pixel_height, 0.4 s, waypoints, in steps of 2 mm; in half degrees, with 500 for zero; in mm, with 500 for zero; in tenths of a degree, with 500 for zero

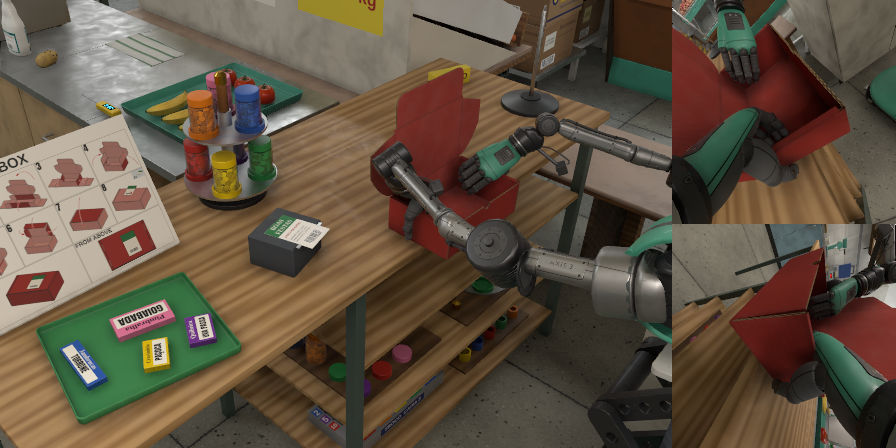R 327 908 1438, -42 81 42, -71 -1 -70, 21, tips 15 29 124, 21 65 125, 4 65 125, -13 65 122, -28 67 109. L 174 910 1263, -8 99 -8, -69 -11 -72, 47, tips 14 -16 124, 21 -78 125, 5 -79 125, -12 -74 121, -27 -76 110. Base. Camera 1820, 0 58 82, 100 1 0

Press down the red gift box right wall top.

R473188452493500490500t500500500i499500500m500500500r500500500l500500500 L414228459504501495502t500502500i500497501m499499500r500496500l500497500 B500500500
